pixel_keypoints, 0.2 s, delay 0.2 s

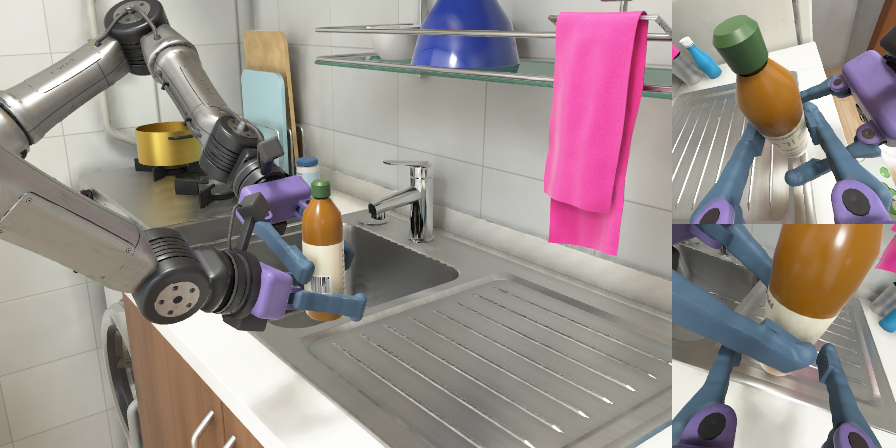R -13 81 755, 70 16 70, 66 21 -72, 84. L -16 42 747, 57 66 -49, -77 22 -60, 42. Camera 435, -3 -95 -31

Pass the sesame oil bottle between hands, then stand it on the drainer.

R404588501470591483505615521 L431453500465562501504543498
